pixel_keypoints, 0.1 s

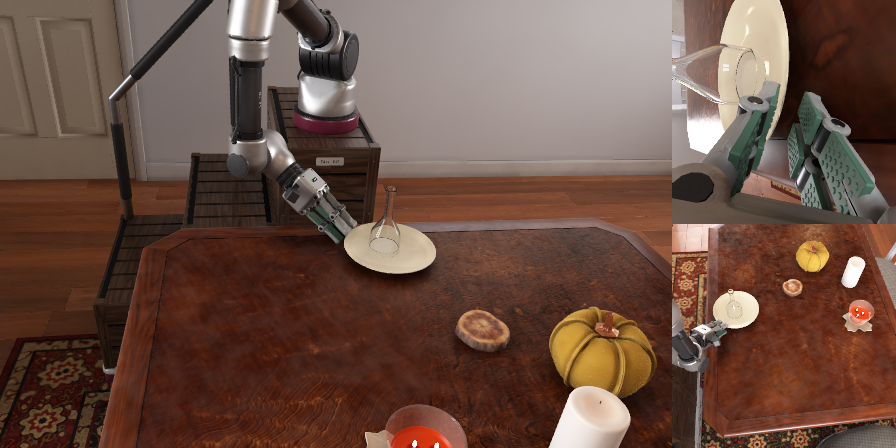R 13 9 1279, 70 71 -1, -55 55 63, 20. Camera 695, 7 -85 -52

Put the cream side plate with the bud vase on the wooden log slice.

R469449499513497497502514500
